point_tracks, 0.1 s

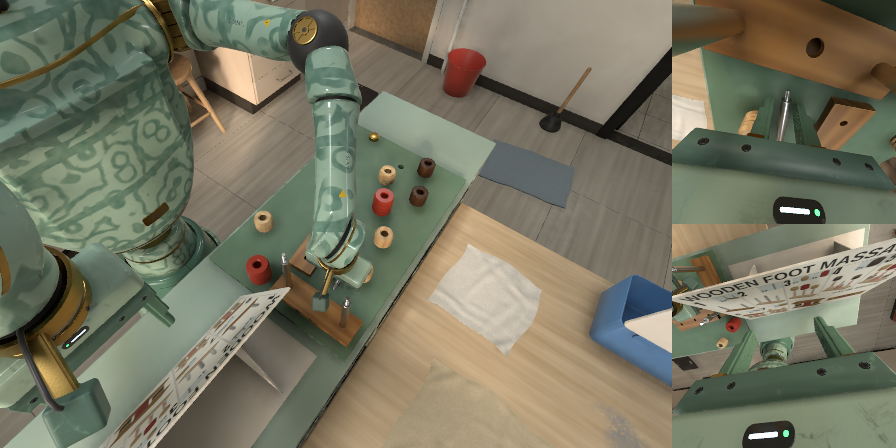R -206 125 339, -4 55 84, -58 67 -47, 80. L 8 109 702, 4 43 90, -85 -46 26, 28. Base. Camera 1552, 4 -55 -84
0: (42.1, 310.2, 0.238)
1: (164.8, 311.0, 0.362)
2: (76.2, 397.9, 0.315)
10: (336.9, 256.5, 0.594)
11: (329.1, 271.0, 0.708)
12: (349.2, 283.0, 0.696)
base: (0.000, 0.000, 0.000)

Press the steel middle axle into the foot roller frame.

0: (42.8, 310.8, 0.238)
1: (165.4, 311.4, 0.362)
2: (76.9, 398.4, 0.315)
10: (337.0, 256.5, 0.595)
11: (334.9, 274.4, 0.706)
12: (343.3, 279.4, 0.700)
